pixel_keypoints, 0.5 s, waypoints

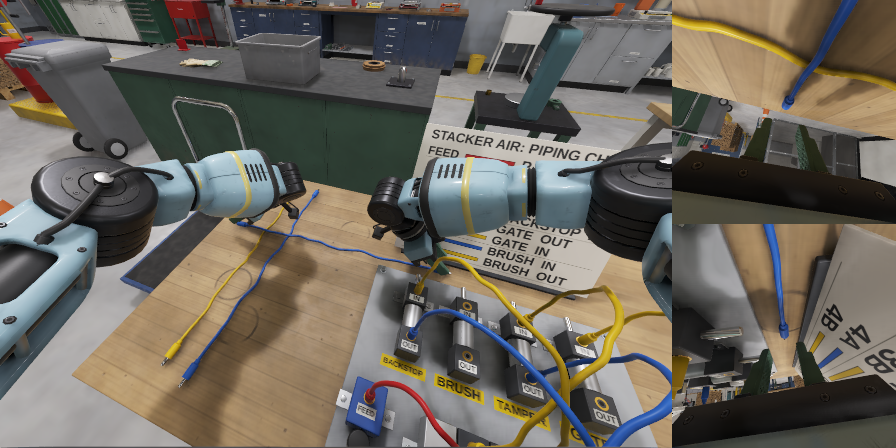R 238 86 549, 66 61 43, 20 -70 69, 34. L -261 -28 654, -74 30 60, -27 69 -67, 34. Base. Head 0 46. Camera 494, 0 -69 -72

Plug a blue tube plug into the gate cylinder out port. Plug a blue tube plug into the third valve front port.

R575512525603569534601548513 L430468517401497525409482511 B500500500
